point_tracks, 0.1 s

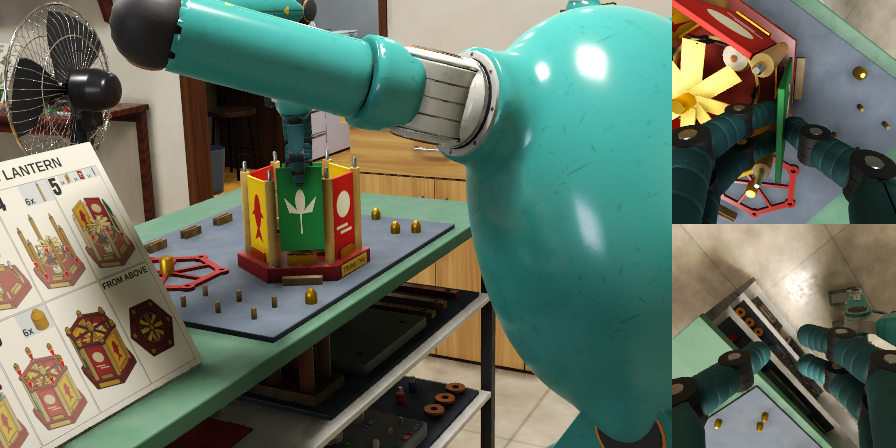R 436 -247 1634, 4 97 25, 43 21 -88, 18, tips 0 -18 145, 12 17 146, -12 17 147. L -54 -73 1334, 4 94 35, 1 35 -94, 0, tips 0 7 145, 12 -10 146, -12 -9 146. Base. Camera 445, -4 -97 -26
0: (582.4, 14.4, 1.604)
1: (573.5, 82.8, 1.651)
2: (587.7, 84.5, 1.618)
3: (0.000, -0.018, 0.145)
4: (0.012, 0.017, 0.146)
5: (-0.012, 0.017, 0.147)
10: (293.2, 90.8, 1.292)
11: (297.7, 174.6, 1.324)
12: (298.0, 170.6, 1.343)
13: (0.000, 0.007, 0.145)
14: (0.012, -0.010, 0.146)
15: (-0.012, -0.009, 0.146)
base: (0.000, 0.000, 0.000)

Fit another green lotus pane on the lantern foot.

0: (582.4, 14.3, 1.604)
1: (573.4, 82.7, 1.651)
2: (587.7, 84.5, 1.617)
5: (-0.012, 0.016, 0.147)
10: (292.5, 91.1, 1.296)
11: (296.4, 174.9, 1.327)
12: (296.9, 171.0, 1.346)
13: (0.000, -0.003, 0.141)
14: (0.012, -0.002, 0.143)
15: (-0.012, -0.002, 0.143)
